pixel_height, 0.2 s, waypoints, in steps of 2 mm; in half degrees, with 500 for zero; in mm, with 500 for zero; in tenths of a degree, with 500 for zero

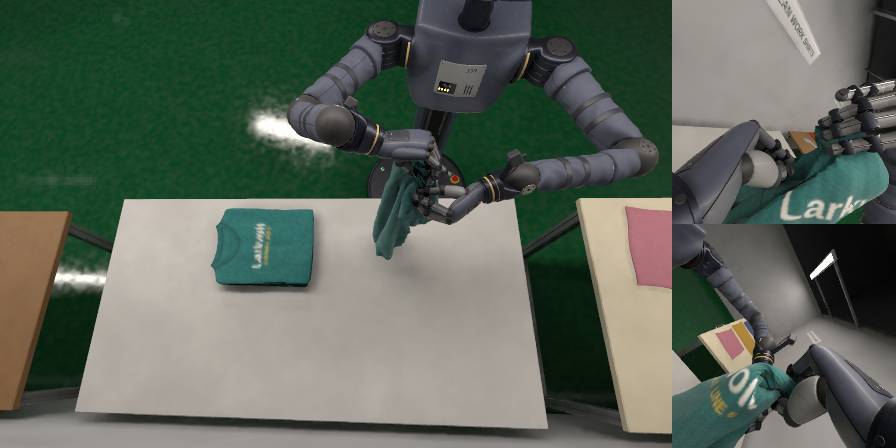R 145 694 360, 46 82 -34, 89 -43 17, 3, tips 20 28 123, 21 47 124, 4 44 124, -12 47 122, -28 88 110. L 136 774 342, -92 17 35, 36 0 93, 0, tips 15 -39 125, 21 -52 126, 3 -49 126, -12 -47 122, -28 -49 110. Base. Camera 2107, -6 94 34, 100 6 0

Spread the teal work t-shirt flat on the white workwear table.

R427170707500500500497t499533486i497480489m501493496r500500500l500501500 L423196668500500500500t506458476i497525488m502511494r500500500l500500500
